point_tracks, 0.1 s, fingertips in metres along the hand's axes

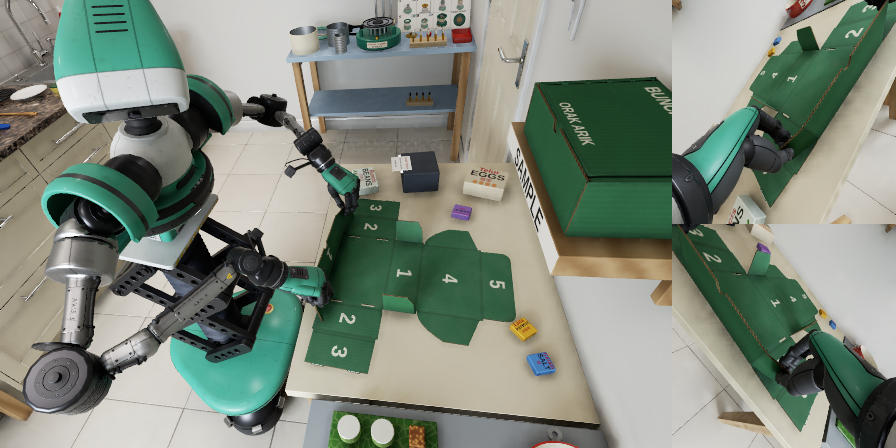R -45 176 874, 19 73 66, 96 -26 2, 0, tips 14 39 124, 20 52 126, 5 51 124, -9 40 61, -21 40 55. L 31 -41 1086, 19 71 68, -75 -34 57, 0, tips 16 -38 124, 23 -52 124, 8 -50 125, -10 -40 60, -21 -39 55. Base. Camera 784, -11 -72 -69
0: (303.3, 265.0, 0.795)
1: (311.7, 300.0, 0.874)
2: (320.0, 297.7, 0.874)
3 thumb: (0.014, 0.039, 0.124)
4 index: (0.020, 0.052, 0.126)
5 middle: (0.005, 0.051, 0.124)
6 ring: (-0.009, 0.040, 0.061)
7 little: (-0.021, 0.040, 0.055)
10: (337.9, 175.8, 1.005)
11: (343.0, 207.8, 1.092)
12: (348.3, 210.0, 1.081)
13 thumb: (0.016, -0.038, 0.124)
14 index: (0.023, -0.052, 0.124)
15 middle: (0.008, -0.050, 0.125)
16 ring: (-0.010, -0.040, 0.060)
17 little: (-0.021, -0.039, 0.055)
base: (0.000, 0.000, 0.000)

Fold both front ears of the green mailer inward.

0: (305.5, 262.4, 0.797)
1: (315.9, 298.1, 0.873)
2: (323.6, 294.2, 0.877)
3 thumb: (0.018, 0.065, 0.112)
4 index: (0.020, 0.036, 0.118)
5 middle: (0.005, 0.042, 0.119)
6 ring: (-0.010, 0.040, 0.059)
7 little: (-0.021, 0.040, 0.054)
10: (338.9, 176.3, 0.999)
11: (345.9, 208.4, 1.085)
12: (350.1, 211.3, 1.071)
13 thumb: (0.018, -0.064, 0.112)
14 index: (0.021, -0.041, 0.119)
15 middle: (0.004, -0.038, 0.117)
16 ring: (-0.010, -0.041, 0.057)
17 little: (-0.021, -0.040, 0.053)
